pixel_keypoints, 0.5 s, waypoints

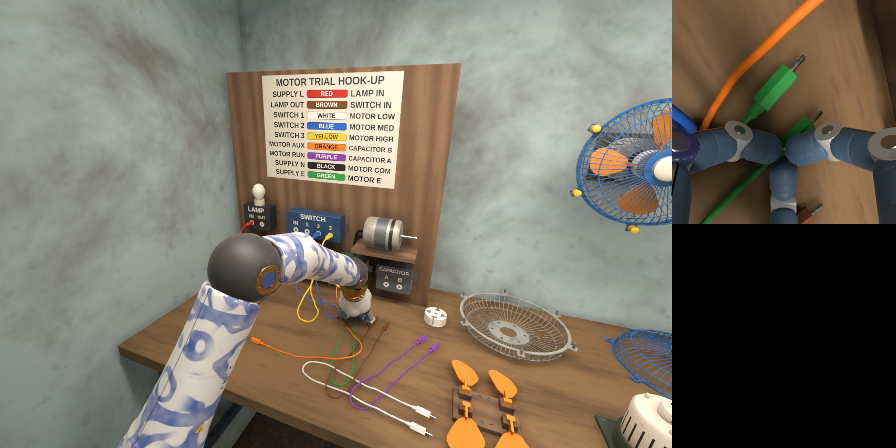R 61 265 887, 10 60 79, 94 -33 13, 6, tips 0 -11 132, 9 5 131, -10 5 132. Base. Camera 547, 2 -94 -33

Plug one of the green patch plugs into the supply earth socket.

R518604498518630498523627497t500503498i495498498m505497497 B500500500
